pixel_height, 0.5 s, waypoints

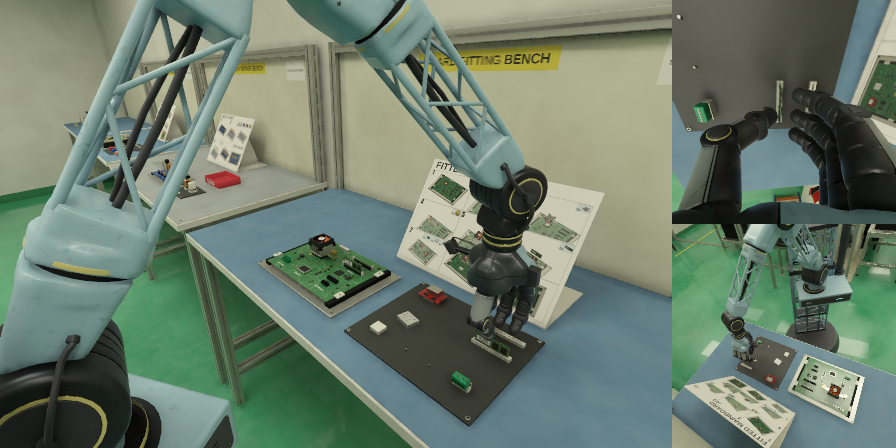R 275 462 547, 9 99 7, 77 -12 63, 16, tips 0 -21 176, 30 18 178, 0 18 178, -30 18 178. Base. Camera 527, -2 41 91, 100 5 0

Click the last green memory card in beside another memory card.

R493336035499500501500t500501500i500500500m500500500r500500500 B500500500
